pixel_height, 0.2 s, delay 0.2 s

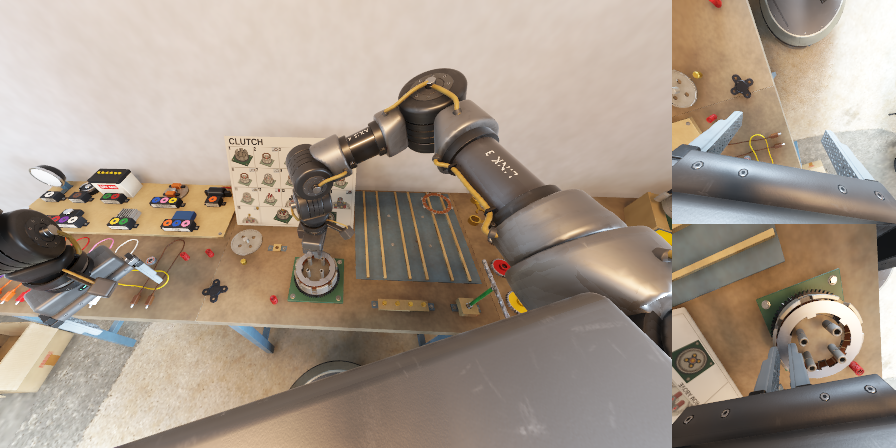R -50 556 341, 0 100 0, -15 0 -99, 13. L -420 447 158, 0 100 0, -53 0 -85, 110. Base. Head -15 51. Camera 640, 0 78 62, 100 0 0

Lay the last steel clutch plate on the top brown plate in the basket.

R318251080500501500515 L125300192 B500500500
